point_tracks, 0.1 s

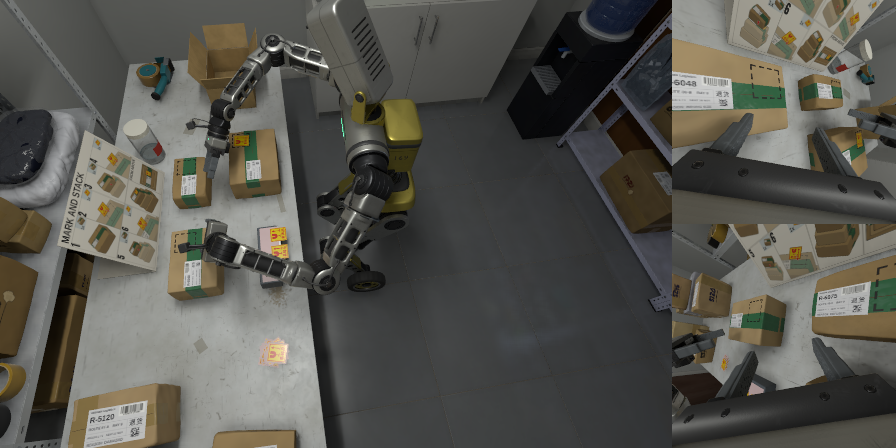R -433 -178 1166, -32 92 24, -46 -37 80, 76. L -396 37 1050, -53 -13 84, 19 -98 -3, 82. Base. Camera 1138, 3 -47 -88
0: (216.0, 136.1, 1.137)
1: (210.2, 174.3, 1.128)
2: (205.5, 167.2, 1.205)
10: (215.3, 242.2, 0.950)
11: (208.8, 218.8, 1.048)
12: (202.8, 251.6, 1.052)
base: (0.000, 0.000, 0.000)

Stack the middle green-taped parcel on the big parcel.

0: (211.3, 147.5, 1.122)
1: (205.3, 186.3, 1.112)
2: (200.7, 178.3, 1.189)
10: (209.7, 260.8, 0.931)
11: (203.6, 235.4, 1.030)
12: (197.2, 268.8, 1.032)
